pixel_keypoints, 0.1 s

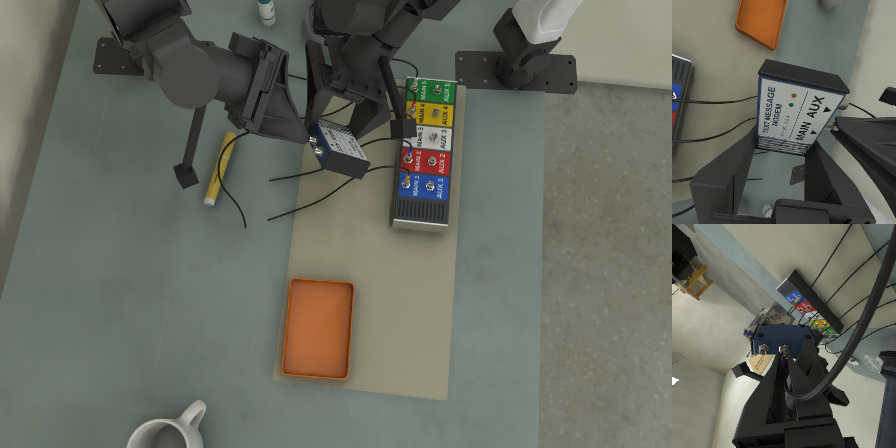R -48 -109 781, 85 17 51, -41 -41 82, 9. L -9 -116 831, -51 56 65, -85 -19 -50, 60. Camera 929, -1 -29 -96

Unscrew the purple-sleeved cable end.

R370332503469371494454368514 L542269500469356503514378497
